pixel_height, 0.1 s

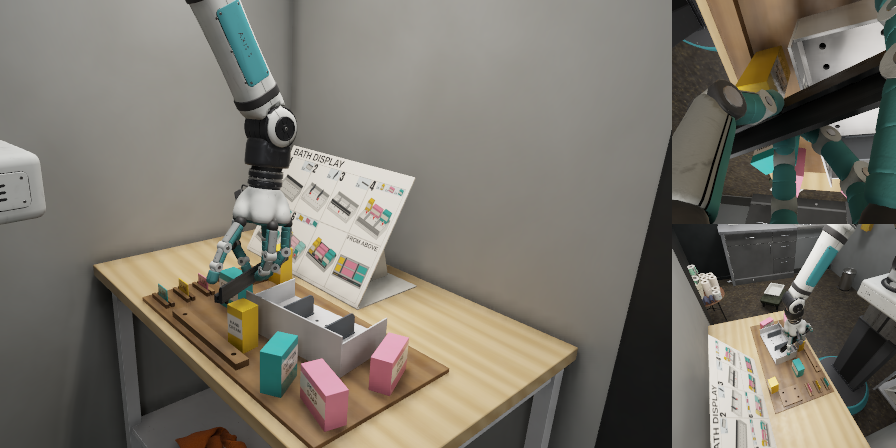R -125 380 858, -8 98 -17, 93 1 -38, 13, tips 0 -14 146, 89 -29 145, 8 12 146, -8 12 146, -89 -29 145. Base. Camera 518, 1 32 95, 100 -4 0

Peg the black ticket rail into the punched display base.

R266269138500529500487t500510495i501500500m498495498r503491495l500500500 B500500500
